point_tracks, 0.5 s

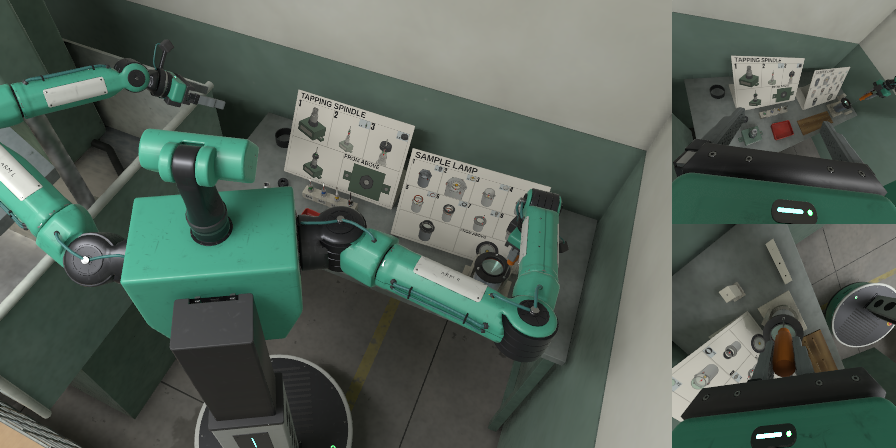R 479 76 1425, -2 57 82, -69 59 -42, 25. L -328 -335 1406, 76 9 64, 53 49 -69, 110. Base. Camera 2283, -1 -59 -81
0: (528.6, 226.1, 1.327)
1: (519.1, 246.5, 1.435)
2: (509.9, 256.8, 1.416)
10: (166.2, 83.9, 1.329)
11: (219.5, 104.0, 1.361)
12: (201.3, 88.0, 1.451)
base: (0.000, 0.000, 0.000)

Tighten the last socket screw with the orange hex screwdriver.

0: (527.5, 226.7, 1.326)
1: (518.1, 251.8, 1.425)
2: (510.7, 251.9, 1.425)
10: (166.3, 83.9, 1.329)
11: (219.6, 103.9, 1.361)
12: (201.4, 87.8, 1.451)
